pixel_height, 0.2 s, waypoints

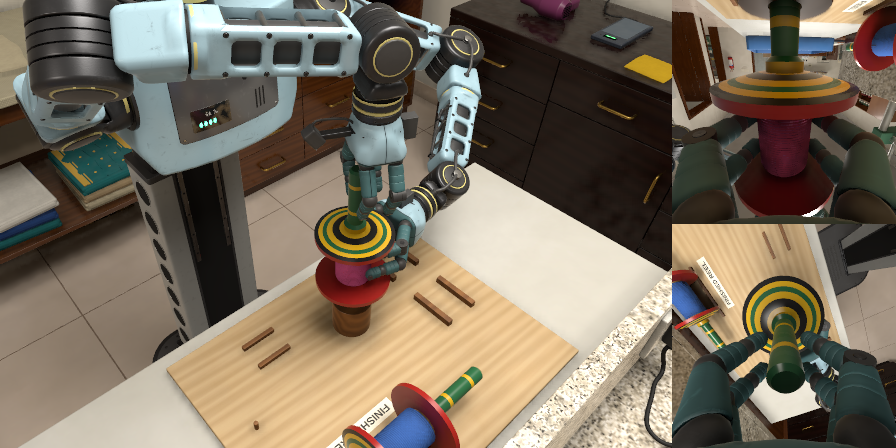R 49 487 579, -1 100 2, -28 -2 96, 31, tips 19 -24 131, 19 24 131, -19 24 131, -19 -23 131. L 35 598 581, -69 0 -72, 72 0 -69, 47, tips 19 32 131, 19 -31 131, -19 -31 131, -19 32 131. Base. Camera 769, 0 68 73, 100 -1 0

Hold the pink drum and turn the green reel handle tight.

R364191282500420499499t500500500i500500500m500500500r500501500 L356252171500500500486t500481496i500533489m500533488r500467488 B500500500
